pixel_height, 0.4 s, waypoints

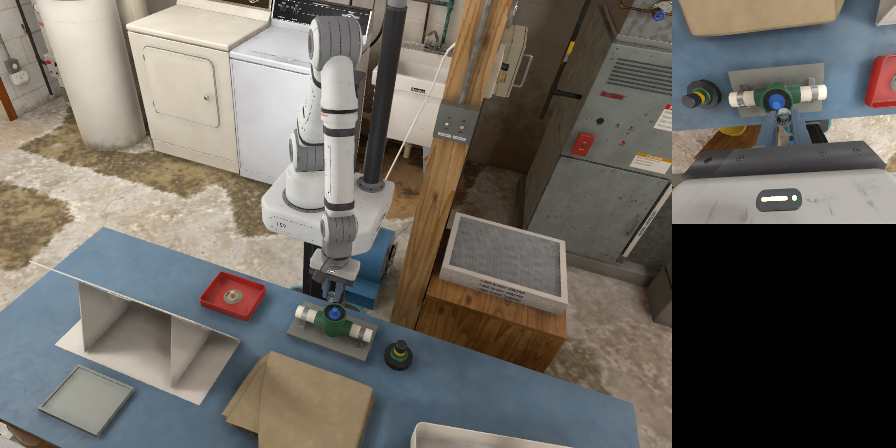R 49 861 739, -1 100 -1, -94 -1 34, 20. Base. Camera 1013, 4 65 76, 100 -7 0

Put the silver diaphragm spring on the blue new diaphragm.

R335300135500500499480 B500500500
